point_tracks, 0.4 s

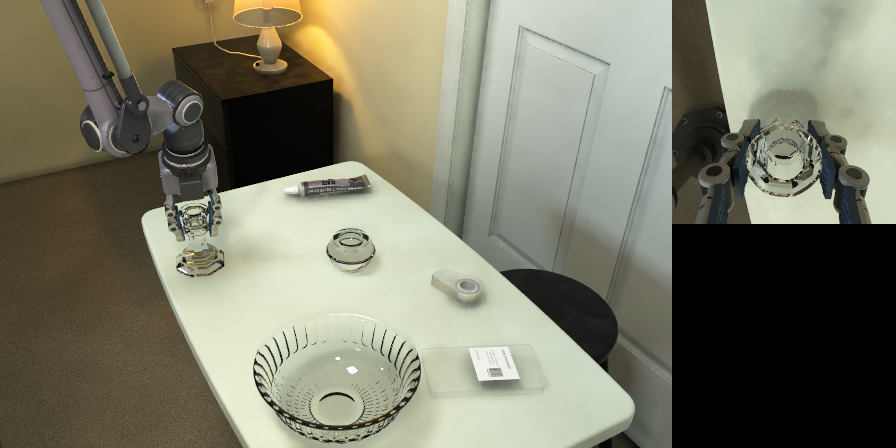R -220 4 1092, -5 69 72, 97 -15 21, 42. Camera 1344, 0 -84 -55
0: (187.3, 168.5, 1.005)
1: (174.9, 228.6, 1.085)
2: (214.8, 222.7, 1.099)

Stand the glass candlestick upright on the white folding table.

0: (192.0, 147.2, 0.967)
1: (183.0, 209.8, 1.049)
2: (217.7, 205.7, 1.058)
